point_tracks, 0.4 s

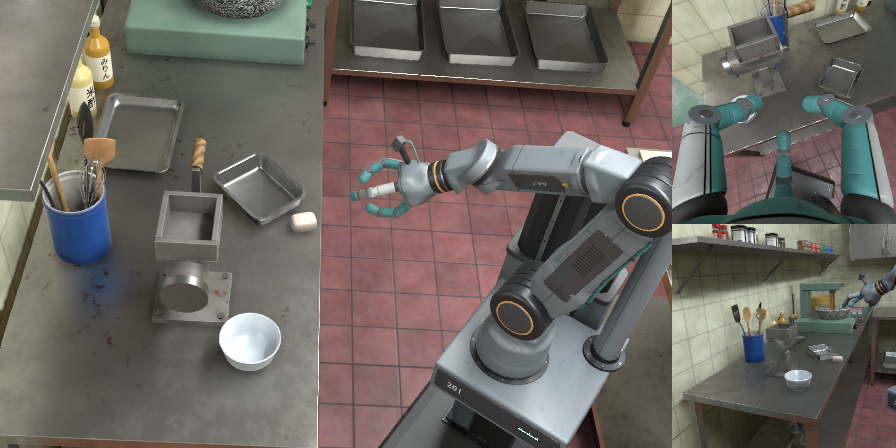R 56 -59 1720, -85 18 50, 48 -14 86, 51, tips 0 -36 146, 28 16 146, -28 16 146. Camera 1569, 9 -67 -73
0: (419.3, 180.3, 1.659)
1: (355.4, 194.9, 1.689)
2: (372.2, 190.8, 1.750)
3: (0.000, -0.036, 0.146)
4: (0.028, 0.016, 0.146)
5: (-0.028, 0.016, 0.146)

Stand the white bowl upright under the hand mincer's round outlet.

0: (395.0, 203.2, 1.682)
1: (333.2, 222.6, 1.712)
2: (356.9, 228.2, 1.775)
3: (0.000, -0.038, 0.147)
4: (0.033, 0.019, 0.147)
5: (-0.033, 0.019, 0.147)
